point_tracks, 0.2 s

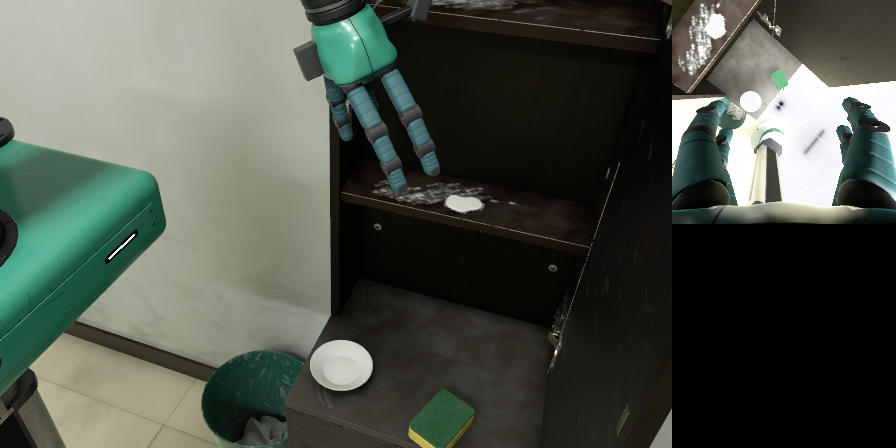R 52 -85 639, 33 76 55, 33 46 -83, 126, tips 18 -74 147, 18 74 147, -18 74 147, -18 -74 147. Camera 1394, 0 -79 -61
0: (347.5, 40.0, 0.573)
1: (358.1, 122.7, 0.699)
2: (412.5, 169.8, 0.579)
3: (0.018, -0.074, 0.147)
4: (0.018, 0.074, 0.147)
5: (-0.018, 0.074, 0.147)
6: (-0.018, -0.074, 0.147)

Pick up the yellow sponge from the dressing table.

3: (0.018, -0.073, 0.147)
4: (0.018, 0.073, 0.147)
5: (-0.018, 0.073, 0.147)
6: (-0.018, -0.073, 0.147)
